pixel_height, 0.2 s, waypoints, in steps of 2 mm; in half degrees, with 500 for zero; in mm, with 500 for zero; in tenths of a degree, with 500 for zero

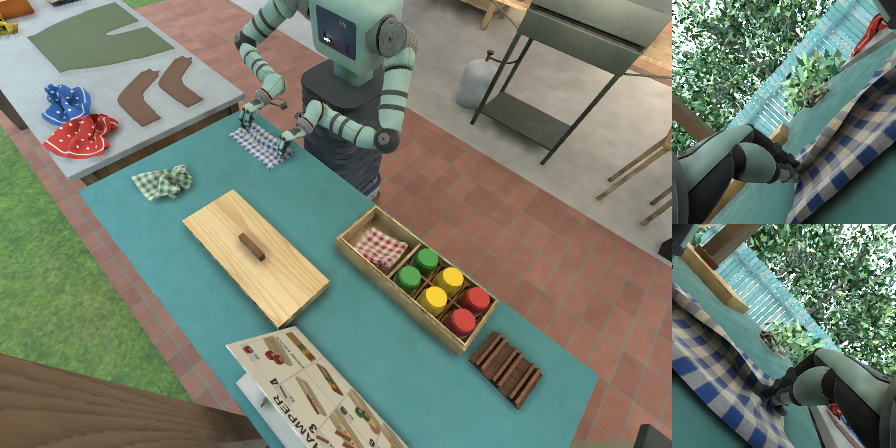R -298 842 1006, -35 85 -39, -58 -52 -63, 0, tips 11 36 105, 21 39 105, 2 43 107. L -146 842 866, -35 85 -38, 58 52 63, 0, tips 14 -34 106, 22 -41 105, 4 -39 105. Base. Camera 1646, 6 83 55, 100 -7 0

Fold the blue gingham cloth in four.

R244127402501500500500t503518494i496492496m501493496 L279154402t500481493i495511496m500505497 B500499500
